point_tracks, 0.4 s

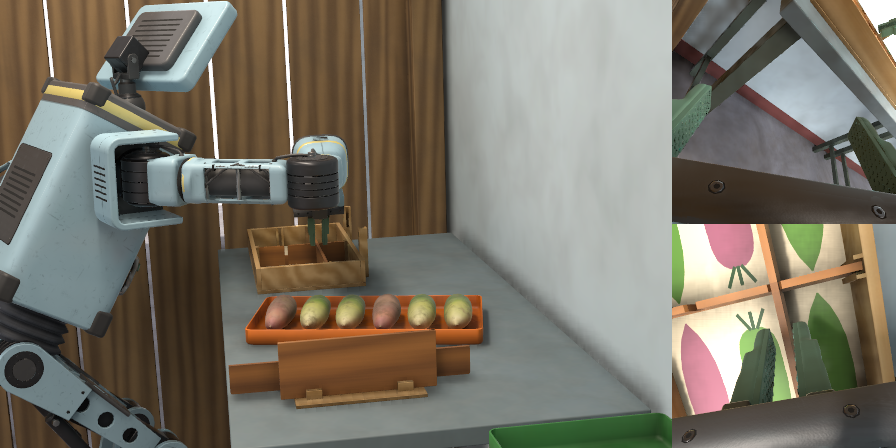R -39 33 2284, 1 86 52, 99 -7 11, 16. L -508 85 2525, 97 24 -5, 4 -38 -93, 110. Base. Camera 585, -5 -98 -21
0: (316.7, 191.3, 2.222)
1: (309.5, 238.4, 2.282)
2: (325.5, 237.2, 2.286)
10: (84.3, 245.4, 2.532)
11: (126.6, 248.1, 2.465)
12: (134.0, 266.1, 2.585)
base: (0.000, 0.000, 0.000)

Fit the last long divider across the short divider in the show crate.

0: (311.8, 181.1, 2.129)
1: (308.0, 231.0, 2.190)
2: (327.5, 229.8, 2.187)
10: (84.2, 245.5, 2.531)
11: (126.5, 248.2, 2.465)
12: (134.0, 266.2, 2.585)
